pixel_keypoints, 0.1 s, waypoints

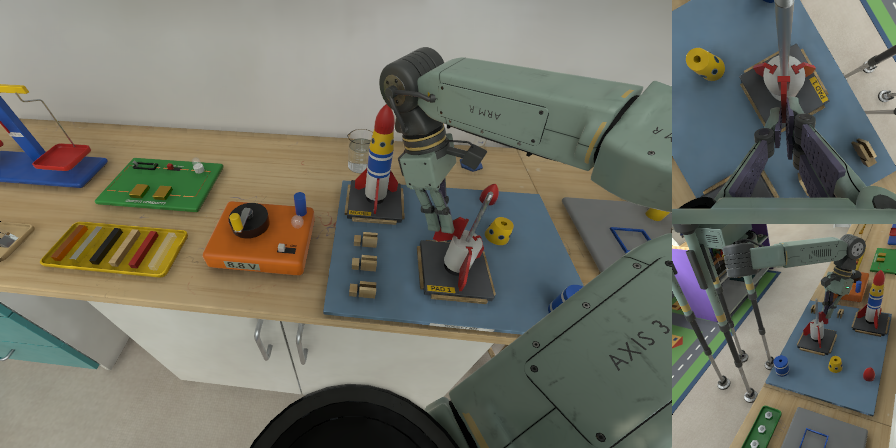R 190 -6 562, 34 79 51, -59 60 -54, 4. Base. Camera 538, 0 -67 -74

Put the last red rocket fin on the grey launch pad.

R586432554601509545597519550 B500500500
